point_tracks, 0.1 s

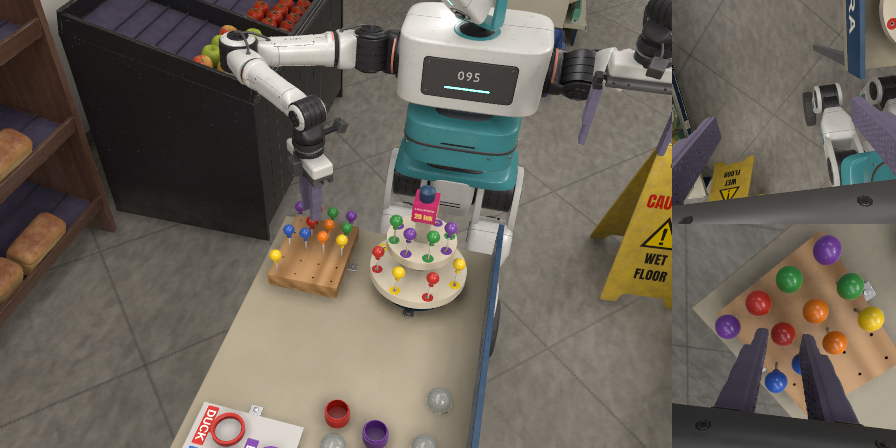R -56 -33 1414, 1 73 68, 49 59 -64, 31. L 531 -153 1148, 0 73 68, -97 -17 18, 128. Base. Camera 1027, 0 -73 -68
0: (308.8, 167.0, 1.332)
1: (305.5, 202.2, 1.430)
2: (315.8, 215.3, 1.397)
10: (643.0, 83.4, 1.066)
11: (579.5, 134.7, 1.161)
12: (663.5, 146.5, 1.134)
base: (0.000, 0.000, 0.000)

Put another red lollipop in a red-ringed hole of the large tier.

0: (308.8, 168.6, 1.336)
1: (305.3, 203.6, 1.434)
2: (315.7, 216.6, 1.401)
10: (643.1, 83.5, 1.066)
11: (579.7, 134.9, 1.161)
12: (663.7, 146.6, 1.134)
